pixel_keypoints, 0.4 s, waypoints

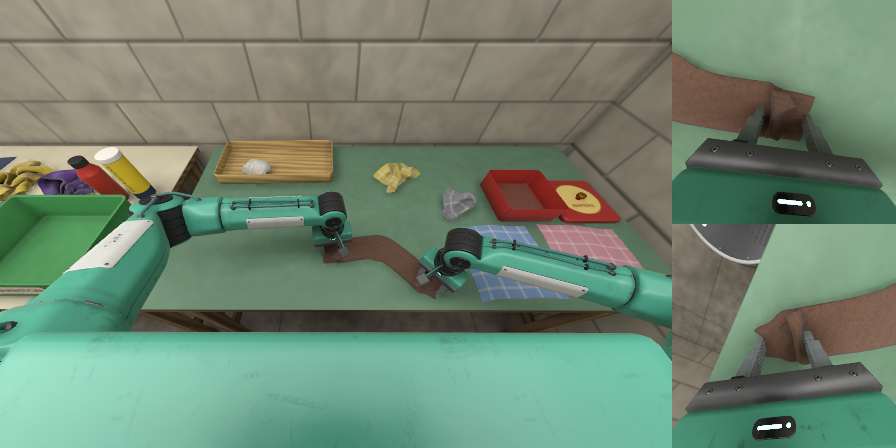R 279 173 665, 0 58 82, -66 -61 43, 56. L -11 85 732, 0 58 81, -99 14 -10, 56. Base. Head 0 54. Camera 661, 0 -58 -81

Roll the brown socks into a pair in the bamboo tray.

R608560500 L497508504487540504506536503 B500500500
